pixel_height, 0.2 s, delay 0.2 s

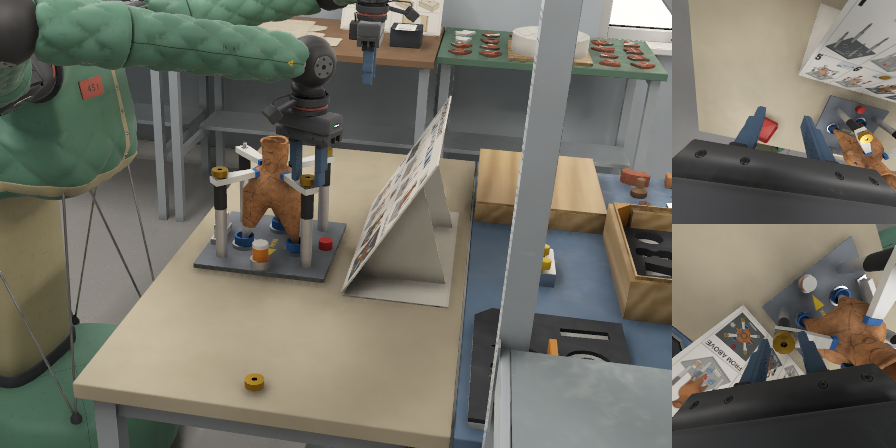R -31 560 1410, 0 100 0, -83 0 55, 39. L 87 470 1779, 0 100 0, -14 0 -99, 50. Camera 752, 1 42 91, 100 -3 0

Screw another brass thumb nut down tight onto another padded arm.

R307175192500445500500 L368074283500500500500
